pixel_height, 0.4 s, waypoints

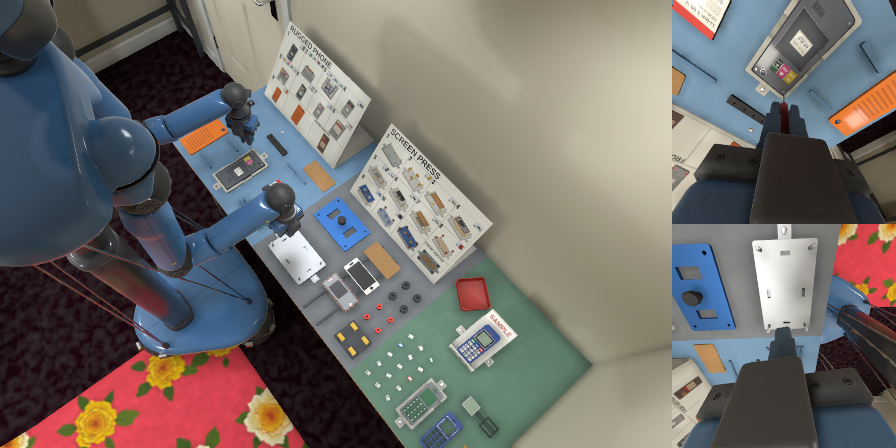R -140 1271 530, 0 100 -1, -68 -1 -73, 0. L -297 1307 884, -1 100 0, -94 -1 35, 14. Base. Camera 1407, 0 92 40, 100 0 0

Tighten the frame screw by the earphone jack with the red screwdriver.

R288231136500500500501 L247138099500400500487 B500500500
